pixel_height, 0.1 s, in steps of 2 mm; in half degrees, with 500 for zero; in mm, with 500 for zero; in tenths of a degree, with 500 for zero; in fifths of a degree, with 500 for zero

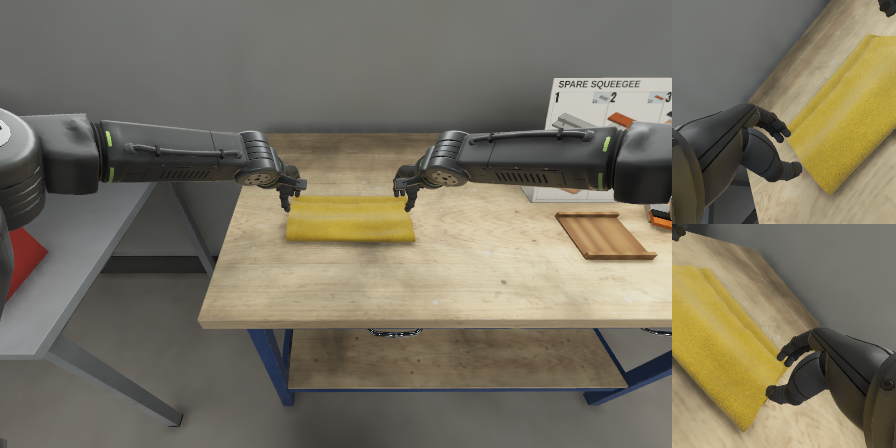R 152 448 509, -1 100 3, -20 -4 98, 36, tips 13 15 105, 20 64 106, 5 64 105, -8 34 55, -18 32 50. L -101 448 508, 1 100 3, -21 3 -98, 36, tips 12 -15 104, 20 -64 106, 5 -64 105, -8 -34 55, -18 -33 50. Base. Head 0 46. Camera 1420, 0 72 70, 100 0 0

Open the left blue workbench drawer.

R403199485500500500500t500500500i500500500m500500500r500500499l500500500 L290199485500500500500t500501500r500500500l500500500 B445506500
